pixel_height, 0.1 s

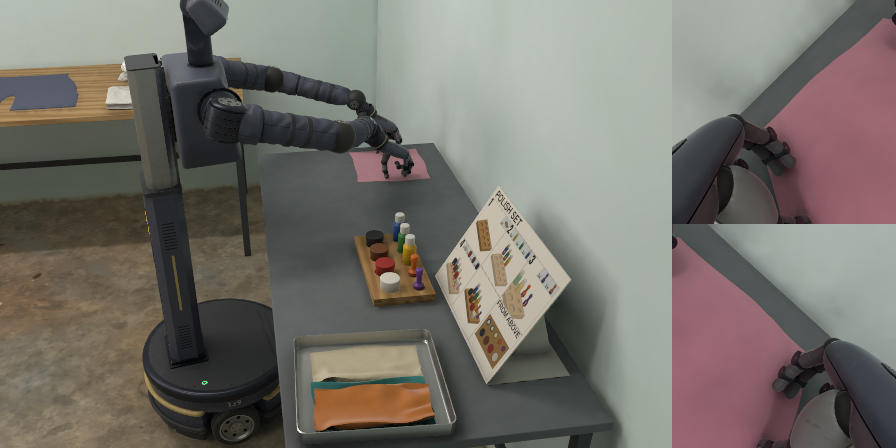R 198 1052 2146, 7 100 1, 97 -7 22, 45, tips 15 11 124, 24 70 126, 6 71 125, -10 40 66, -22 39 60. L 179 1052 2344, 7 100 1, -100 7 2, 45, tips 15 -10 125, 24 -70 126, 7 -69 126, -10 -41 66, -22 -39 59. Base. Camera 1070, -1 50 86, 100 1 0

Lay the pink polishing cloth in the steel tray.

R399174011500500499485t500502500i500494500m500495500r500500500l500500499 L389149015500500499483t500498500i500506500m500506500r500500500l500500500 B500500500
